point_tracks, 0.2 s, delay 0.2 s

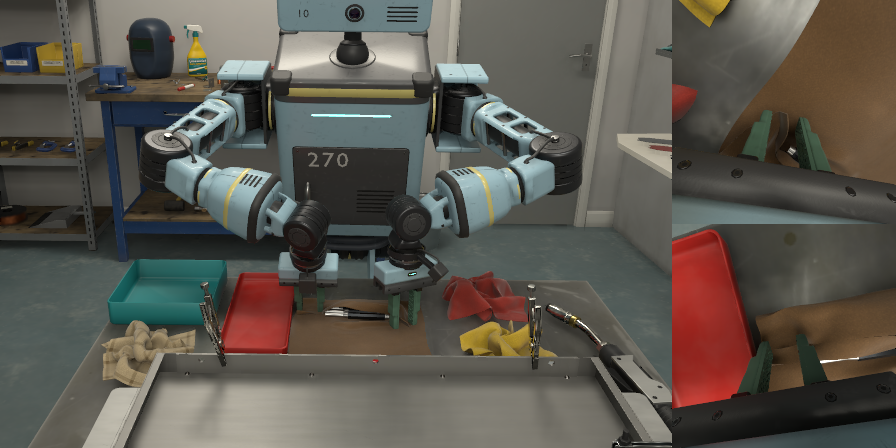R -52 160 1355, 0 75 66, 100 2 -2, 30. L 129 183 1304, -1 93 36, -92 14 -38, 29. Base. Camera 659, 1 -93 -36
0: (307.5, 259.8, 1.277)
1: (296.7, 302.8, 1.356)
2: (321.5, 303.4, 1.355)
10: (405.1, 261.3, 1.261)
11: (391.1, 321.0, 1.295)
12: (413.6, 316.1, 1.314)
base: (0.000, 0.000, 0.000)

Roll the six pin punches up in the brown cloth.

0: (307.6, 260.3, 1.277)
1: (298.0, 303.3, 1.356)
2: (320.3, 303.8, 1.355)
10: (405.1, 261.5, 1.261)
11: (392.2, 320.9, 1.296)
12: (412.5, 316.4, 1.313)
